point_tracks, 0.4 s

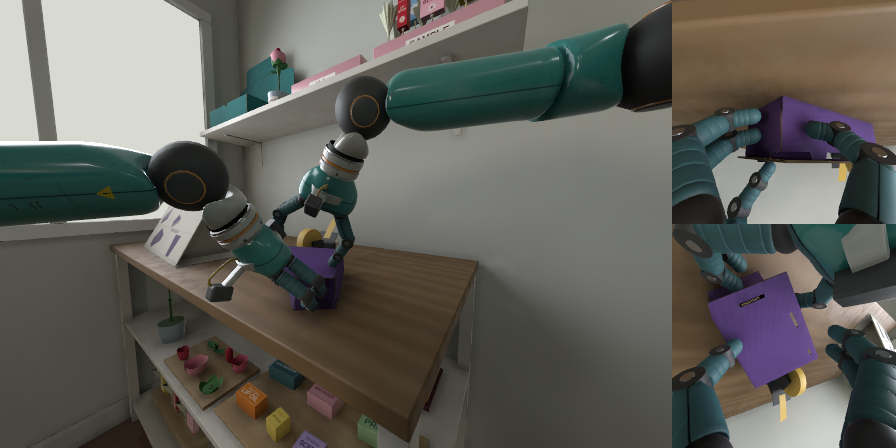R -53 39 399, -38 79 49, -90 -44 1, 94, tips 0 -56 145, 12 56 147, -12 56 147. L -59 116 375, 40 71 58, -74 -13 66, 44, tips 0 31 129, 12 -30 131, -12 -31 130. Base. Camera 176, 0 -100 -10
0: (329.7, 186.8, 0.340)
1: (334.1, 259.3, 0.398)
2: (276.4, 231.0, 0.399)
3: (0.000, -0.056, 0.145)
4: (0.012, 0.056, 0.147)
5: (-0.012, 0.056, 0.147)
10: (256.2, 245.6, 0.305)
11: (288.2, 286.0, 0.396)
12: (312.5, 298.9, 0.353)
13: (0.000, 0.031, 0.129)
14: (0.012, -0.030, 0.131)
15: (-0.012, -0.031, 0.130)
base: (0.000, 0.000, 0.000)

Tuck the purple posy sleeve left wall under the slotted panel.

0: (331.2, 194.0, 0.341)
1: (336.1, 266.6, 0.398)
2: (275.7, 236.0, 0.400)
3: (0.000, -0.061, 0.145)
10: (260.7, 245.7, 0.308)
11: (291.8, 286.2, 0.398)
12: (315.6, 298.3, 0.357)
13: (0.000, 0.030, 0.129)
14: (0.012, -0.031, 0.131)
15: (-0.012, -0.027, 0.129)
